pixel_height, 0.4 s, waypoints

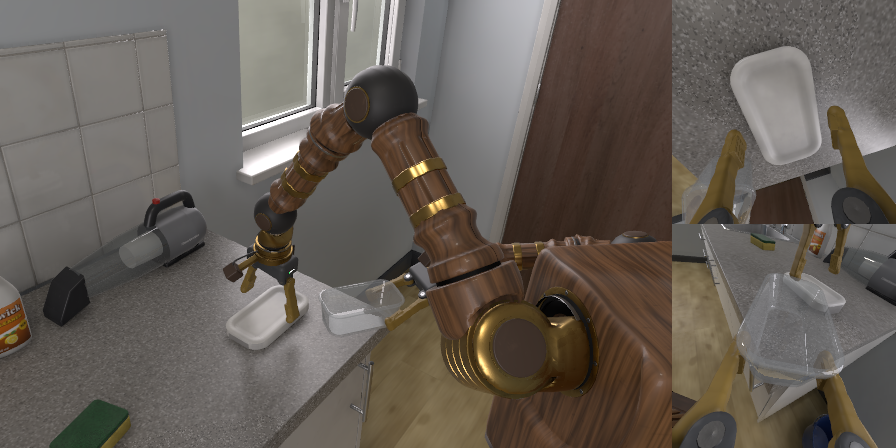R 132 654 842, -86 41 -31, -34 0 94, 80. L -91 622 808, -7 99 15, -82 -14 56, 100. Camera 677, 3 48 87, 100 -6 0

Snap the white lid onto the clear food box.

R382307023500500500488 L269308031499500501500
